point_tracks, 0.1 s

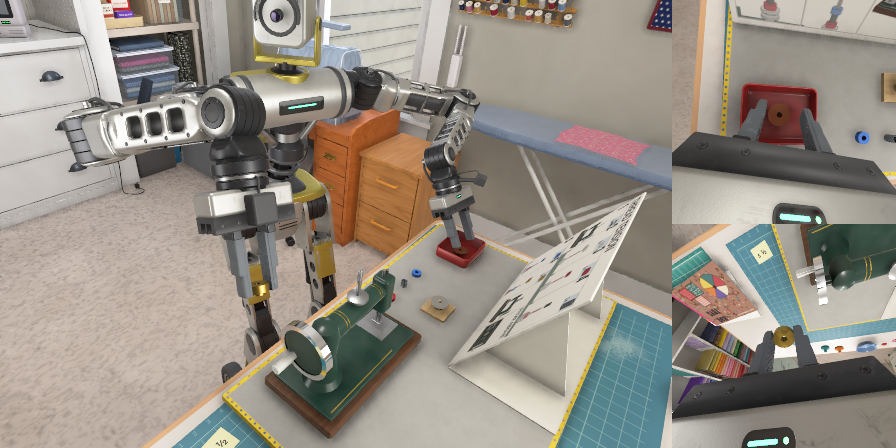R -98 75 535, 12 98 14, 74 -18 65, 27. L 312 36 1054, 31 94 12, -76 32 -57, 47. Base. Camera 1519, 6 -84 -55
0: (242.5, 187.2, 0.518)
1: (240.2, 287.8, 0.520)
2: (272.1, 277.7, 0.551)
10: (448.3, 191.3, 1.039)
11: (453.6, 242.5, 1.035)
12: (469.5, 233.3, 1.073)
base: (0.000, 0.000, 0.000)

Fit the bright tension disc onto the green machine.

0: (242.4, 186.9, 0.518)
1: (243.3, 286.6, 0.523)
2: (269.2, 278.4, 0.547)
10: (448.8, 187.1, 1.002)
11: (451.9, 240.4, 0.997)
12: (470.6, 231.3, 1.034)
